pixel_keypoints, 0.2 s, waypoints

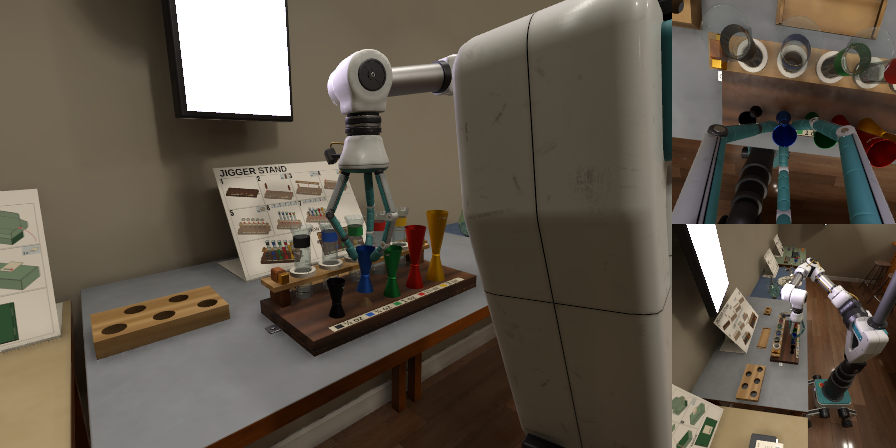R 52 52 630, 3 98 20, 97 -8 23, 25, tips 0 -18 199, 17 10 199, -17 9 199. Base. Camera 308, -3 -98 -21

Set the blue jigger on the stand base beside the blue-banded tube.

R527444501520546504536543498t500511497i485491494m515491495 B500500500
